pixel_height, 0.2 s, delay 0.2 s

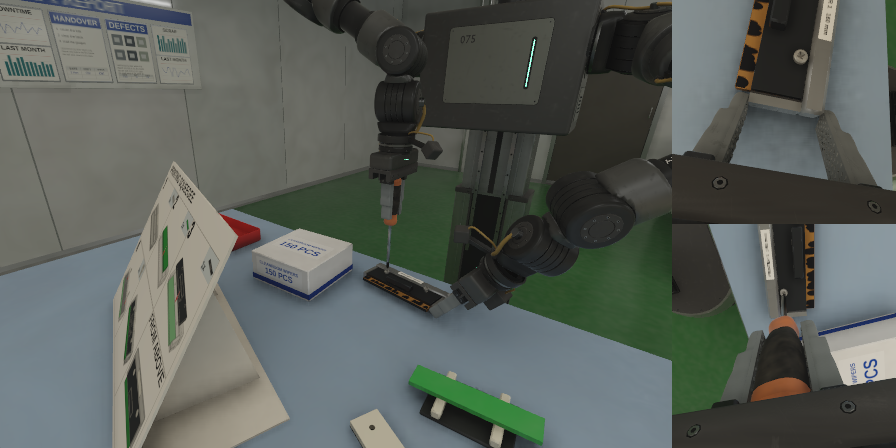R 114 226 657, 0 100 0, -62 0 -79, 29. L 212 374 549, -42 79 45, 73 0 68, 58. Base. Camera 392, 0 36 93, 100 0 0

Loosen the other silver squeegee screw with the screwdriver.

R390209166500614500471 L446303017500500500490 B500500500
